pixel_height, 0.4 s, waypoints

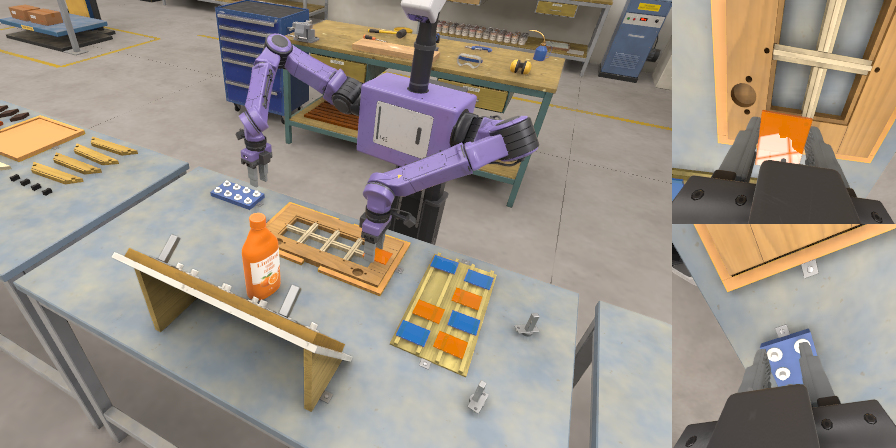R -229 757 1209, 0 100 0, -58 0 -81, 35. L 141 797 911, 1 100 0, 48 0 88, 52. Base. Camera 865, 2 61 79, 100 -4 0

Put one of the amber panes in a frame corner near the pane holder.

R258179107500500500500 L356251038501497501494 B500500500
